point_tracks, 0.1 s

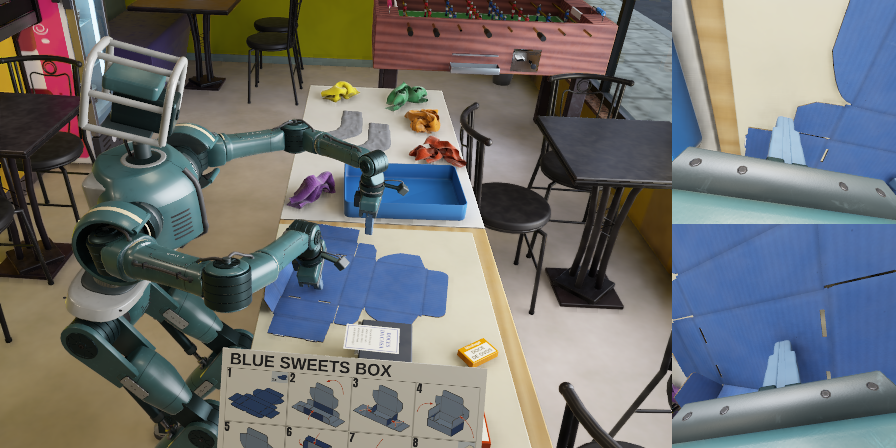R -45 152 1502, 13 62 78, -18 79 -59, 0. L 93 16 1677, -3 84 54, -21 52 -83, 0. Base. Camera 964, 3 -84 -54
0: (309.4, 256.1, 1.409)
1: (317.9, 280.1, 1.508)
2: (316.4, 286.8, 1.496)
10: (370.6, 191.5, 1.612)
11: (367.4, 230.6, 1.668)
12: (368.6, 226.9, 1.685)
base: (0.000, 0.000, 0.000)

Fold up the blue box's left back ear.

0: (309.5, 260.5, 1.417)
1: (317.7, 284.1, 1.516)
2: (316.1, 291.0, 1.504)
10: (370.5, 196.8, 1.620)
11: (367.3, 235.6, 1.676)
12: (368.4, 231.7, 1.693)
